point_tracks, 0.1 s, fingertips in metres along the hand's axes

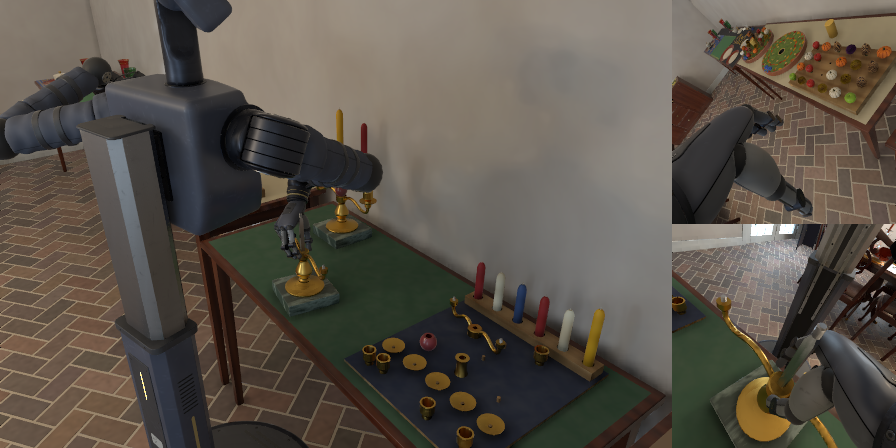R -93 73 1491, 28 93 22, -58 35 -73, 38, tips 15 19 124, 23 71 125, 6 73 126, -10 41 58, -22 41 54. L -630 -277 1616, 3 89 45, 19 44 -88, 96, tips 15 12 123, 21 -106 124, 4 -106 125, -13 -107 122, -28 -104 102. Camera 889, -3 -89 -45
0: (288.1, 208.6, 1.464)
1: (307.7, 245.7, 1.512)
2: (294.5, 253.8, 1.470)
3 thumb: (0.015, 0.019, 0.124)
4 index: (0.023, 0.071, 0.125)
5 middle: (0.006, 0.073, 0.126)
6 ring: (-0.010, 0.041, 0.058)
7 little: (-0.022, 0.041, 0.054)
10: (114.7, 89.4, 1.562)
11: (120.0, 135.7, 1.565)
12: (126.1, 124.4, 1.667)
13 thumb: (0.015, 0.012, 0.123)
14 index: (0.021, -0.106, 0.124)
15 middle: (0.004, -0.106, 0.125)
16 ring: (-0.013, -0.107, 0.122)
17 little: (-0.028, -0.104, 0.102)

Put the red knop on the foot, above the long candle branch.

0: (288.0, 207.6, 1.463)
1: (308.6, 244.1, 1.514)
2: (293.3, 253.4, 1.465)
3 thumb: (0.015, 0.012, 0.124)
4 index: (0.023, 0.080, 0.125)
5 middle: (0.006, 0.081, 0.125)
6 ring: (-0.010, 0.041, 0.062)
7 little: (-0.021, 0.039, 0.058)
10: (114.7, 89.4, 1.562)
11: (120.1, 135.6, 1.565)
12: (126.1, 124.4, 1.667)
